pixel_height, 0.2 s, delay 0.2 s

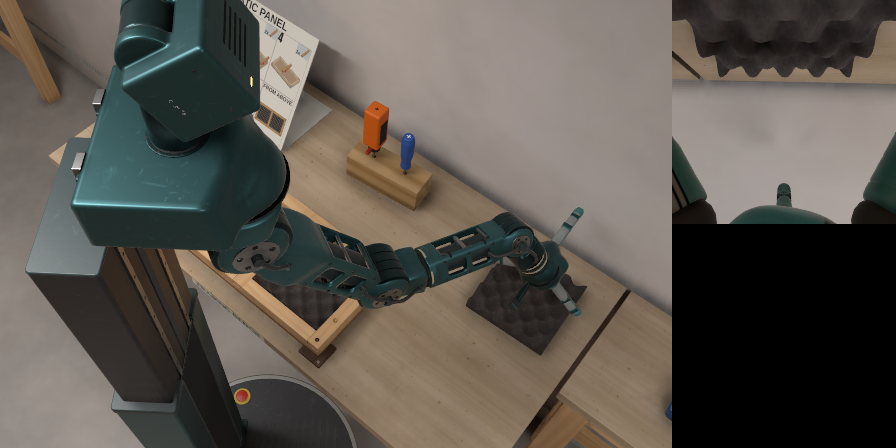R 438 1251 728, 42 74 52, -45 -33 83, 148, tips 0 -115 131, 99 57 134, -99 57 134. Base. Camera 1351, 0 84 55, 100 0 0

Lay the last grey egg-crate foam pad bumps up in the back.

R546263083t500500500i500500499m500501499 B500500500
